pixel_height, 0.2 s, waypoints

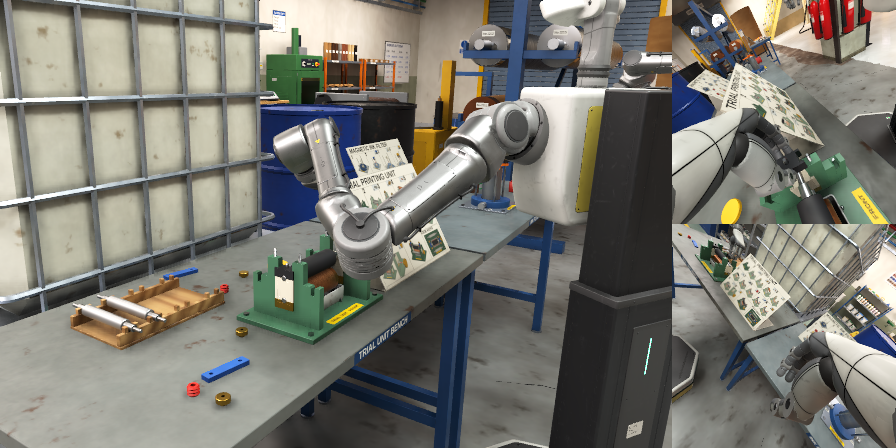R 807 188 1768, 0 100 0, -99 0 17, 34, tips 14 26 134, 25 76 136, 7 76 136, -11 76 131. L 12 361 1316, 15 99 -9, -55 1 -84, 19, tips 16 -33 134, 25 -68 135, 7 -68 135, -11 -46 60. Base. Camera 539, 1 26 97, 100 -2 0

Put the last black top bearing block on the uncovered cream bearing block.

R593139351500500500499t500500500m500499500 L337227174500500500485t502473490i498514495m499513495r500501500 B500500500
